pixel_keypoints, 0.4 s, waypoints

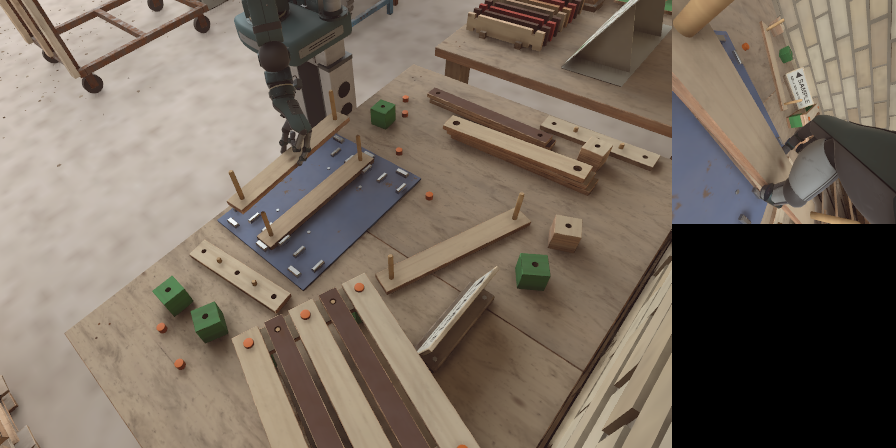R -111 -175 1110, -24 83 51, 67 52 -53, 33, tips 16 13 125, 16 79 125, 6 45 63. Base. Camera 1738, -12 -62 -77

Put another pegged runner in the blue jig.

R459336566445394560453404567t501522496i502477495m500500500 B500500501
